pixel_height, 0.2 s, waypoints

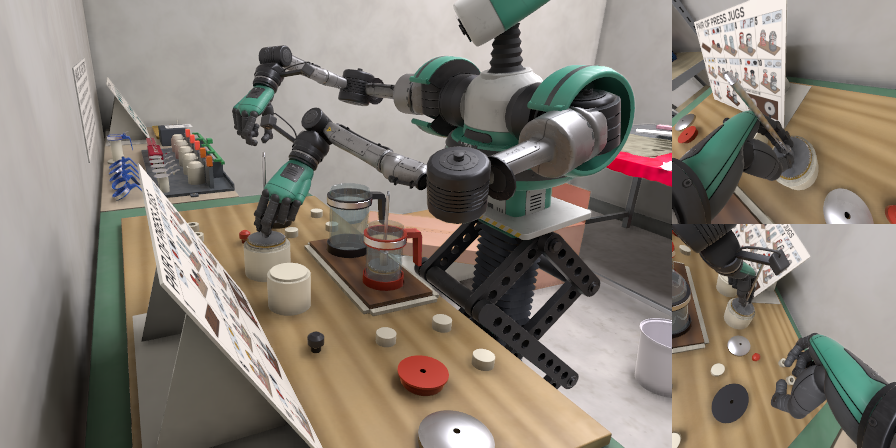R -178 242 1132, 0 100 0, -45 0 -89, 11, tips 18 28 107, 17 66 108, 7 43 74, -10 40 66, -21 39 59. L -131 348 889, -31 95 9, 28 0 96, 7, tips 14 -36 123, 24 -58 125, 6 -58 125, -10 -43 56, -22 -42 51. Base. Camera 466, 0 36 93, 100 -1 0

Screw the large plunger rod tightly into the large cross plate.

R258145224500500500501t500499499i500500500m500500500r500500500l500500500 L267226115499523499493t504485495i498511496m500506498r500501500l500500500 B500500500
